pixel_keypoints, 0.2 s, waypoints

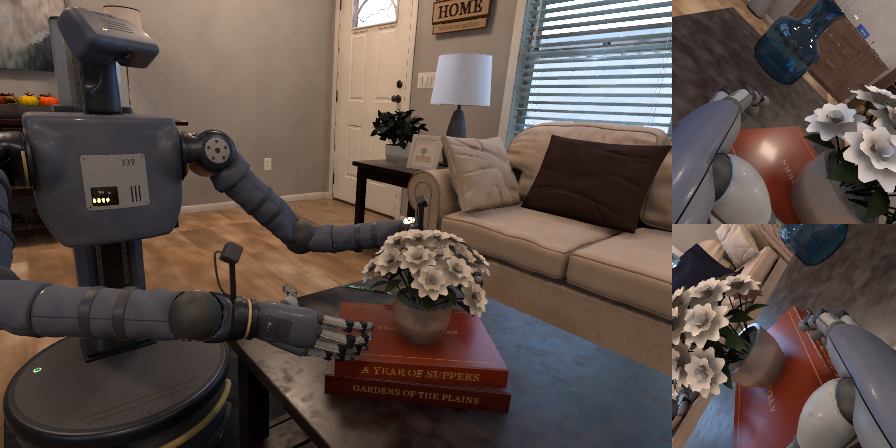R -10 141 711, 53 -5 85, 82 31 -49, 96, tips 15 -36 106, 21 130 107, 4 131 108, -13 131 104, -30 124 85. L 213 109 887, -41 41 -82, -91 -23 34, 96, tips 15 36 106, 21 -130 107, 4 -130 108, -13 -130 104, -31 -124 85. Camera 484, 4 -96 -27

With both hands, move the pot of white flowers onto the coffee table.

R449660506t500500500m500500500l499501498 L609545504t500500501i500500500m500501501r500500500l499499498
